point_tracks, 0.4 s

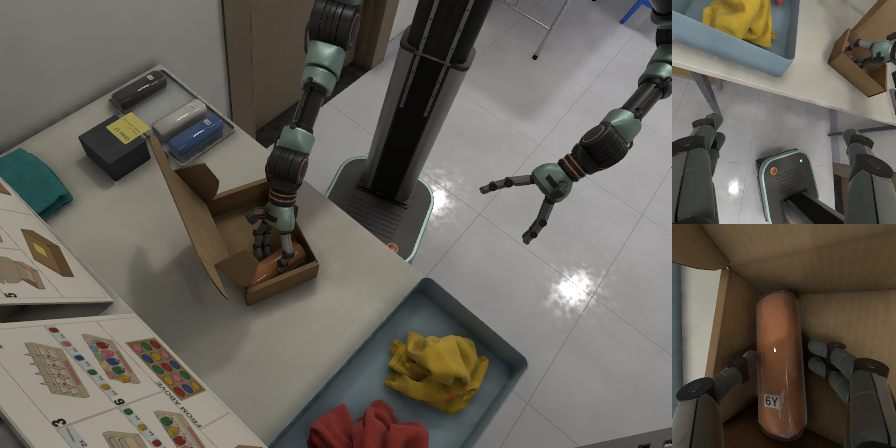R -150 82 1144, -21 88 42, -62 -45 64, 54, tips 0 -36 145, 12 34 146, -12 35 147. L 390 -25 1119, -69 58 43, -68 -73 -10, 126, tips 0 75 146, 12 -74 147, -12 -74 146. Base. Camera 1080, 12 -50 -86
0: (278.7, 212.0, 1.094)
1: (279.3, 266.1, 1.121)
2: (262.1, 250.4, 1.168)
3: (0.000, -0.036, 0.145)
4: (0.012, 0.034, 0.146)
5: (-0.012, 0.035, 0.147)
10: (553.5, 179.3, 1.067)
11: (486.2, 188.2, 1.112)
12: (527.4, 235.4, 1.126)
13: (0.000, 0.075, 0.146)
14: (0.012, -0.074, 0.147)
15: (-0.012, -0.074, 0.146)
base: (0.000, 0.000, 0.000)

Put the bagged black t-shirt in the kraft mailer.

0: (278.5, 206.6, 1.085)
1: (279.2, 261.4, 1.112)
2: (261.8, 245.6, 1.160)
3: (0.000, -0.037, 0.145)
4: (0.012, 0.035, 0.146)
5: (-0.012, 0.036, 0.147)
10: (553.5, 179.3, 1.067)
11: (486.1, 188.2, 1.112)
12: (527.4, 235.4, 1.126)
14: (0.012, -0.073, 0.147)
15: (-0.012, -0.073, 0.146)
